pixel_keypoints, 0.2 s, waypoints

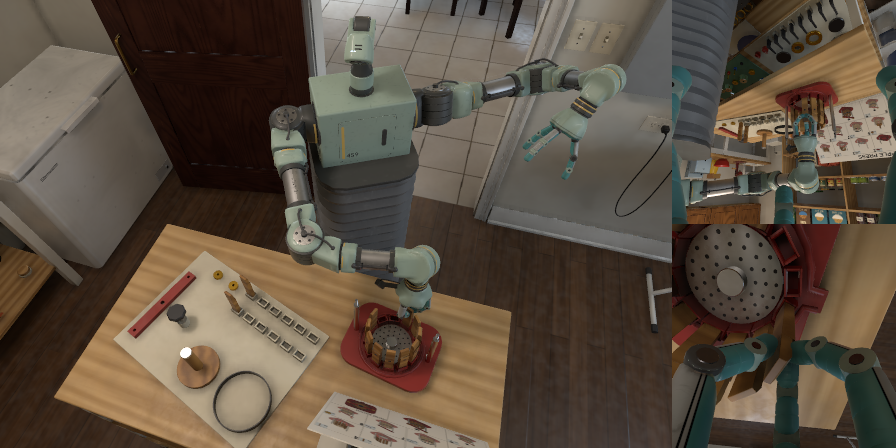R 206 240 1228, 3 62 79, 67 -60 44, 5, tips 0 -14 146, 6 7 143, -6 7 143. L 574 -183 1231, -45 74 50, 82 56 -8, 142, tips 0 82 147, 71 -41 147, -71 -41 147. Base. Camera 1279, -4 -58 -81

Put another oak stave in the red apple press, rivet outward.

R577594500570630502574624499t500512494i493493495m507493495 L732347500727425499677378501 B500500500
